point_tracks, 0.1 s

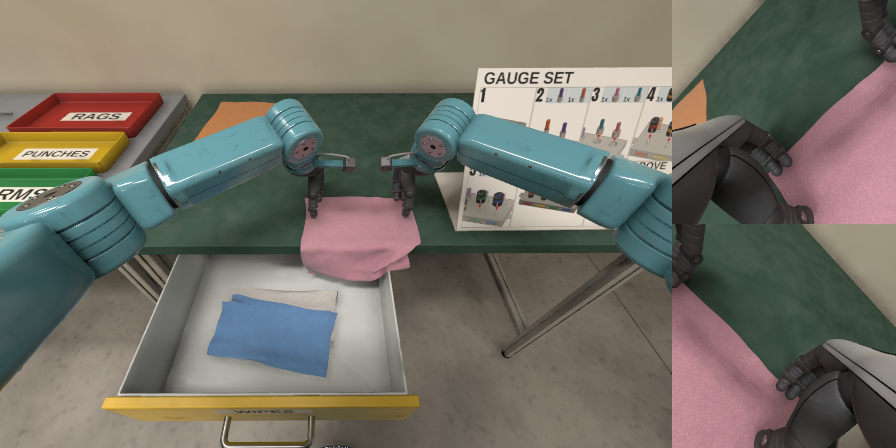R 144 -46 627, 1 80 60, -4 -60 80, 47, tips 15 16 124, 21 78 126, 5 78 126. L -45 -44 625, -1 80 60, -3 60 -80, 47, tips 15 -16 124, 21 -78 126, 4 -78 125. Base. Head 0 49. Camera 1312, 0 -66 -75
0: (409.4, 149.6, 0.555)
1: (404.9, 210.7, 0.601)
2: (398.0, 194.0, 0.654)
3: (0.015, 0.016, 0.124)
4: (0.021, 0.078, 0.126)
5: (0.005, 0.078, 0.126)
10: (311.8, 150.4, 0.553)
11: (312.7, 211.7, 0.598)
12: (315.5, 194.9, 0.652)
13: (0.015, -0.016, 0.124)
14: (0.021, -0.078, 0.126)
15: (0.004, -0.078, 0.125)
base: (0.000, 0.000, 0.000)
head: (0.000, 0.850)

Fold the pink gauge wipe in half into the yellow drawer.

0: (409.2, 150.2, 0.557)
1: (404.8, 211.2, 0.602)
2: (397.9, 194.3, 0.656)
3: (0.015, 0.016, 0.125)
4: (0.021, 0.081, 0.125)
5: (0.004, 0.078, 0.126)
10: (311.6, 151.2, 0.556)
11: (312.3, 212.5, 0.600)
12: (315.2, 195.2, 0.655)
14: (0.021, -0.083, 0.126)
